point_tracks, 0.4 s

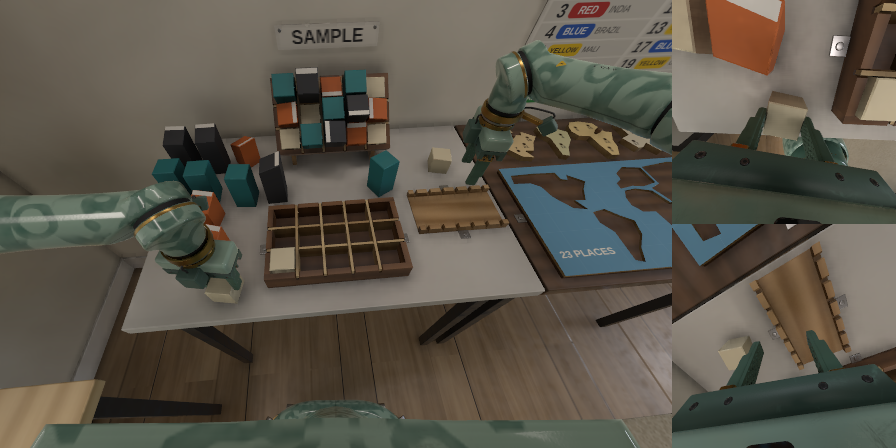R 304 -126 610, 0 57 82, -15 81 -56, 61. L -218 109 509, -1 57 82, 100 8 -5, 48. Base. Camera 529, 0 -57 -82
0: (494.7, 120.8, 0.511)
1: (466.7, 155.4, 0.633)
2: (471.3, 180.3, 0.587)
10: (193.5, 249.5, 0.411)
11: (237.8, 282.2, 0.508)
12: (202.9, 279.0, 0.511)
base: (0.000, 0.000, 0.000)

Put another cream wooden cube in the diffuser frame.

0: (494.6, 120.9, 0.511)
1: (466.6, 155.4, 0.633)
2: (471.3, 180.3, 0.587)
10: (191.0, 244.2, 0.400)
11: (234.2, 278.4, 0.497)
12: (203.7, 275.9, 0.500)
